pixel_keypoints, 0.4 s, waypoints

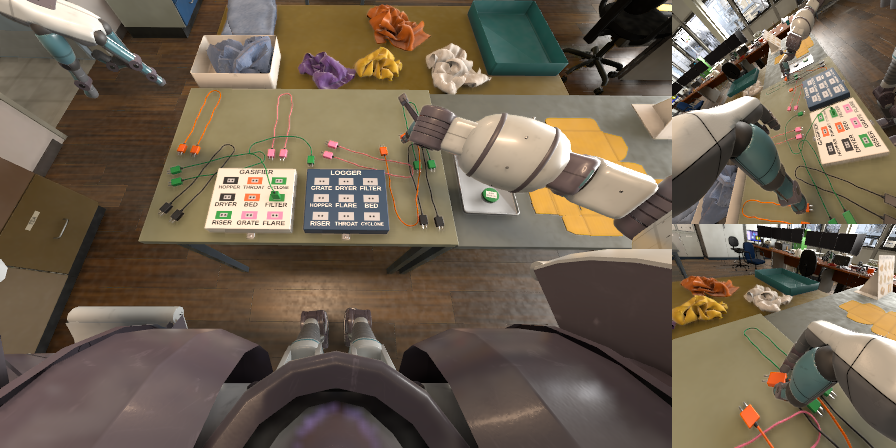R 254 -299 764, -25 2 97, 82 -53 22, 9, tips 22 37 153, 23 77 155, 9 56 78. L -468 -309 494, 0 36 93, -97 24 -10, 85, tips 22 14 152, 22 -129 153, 8 -54 93. Base. Head 0 69. Camera 696, 0 -36 -93

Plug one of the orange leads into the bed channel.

R602314435577356443579351442t502515496i502485496m500500500 L227192500265297501312285500t500500500i501500500m500501500 B500500500
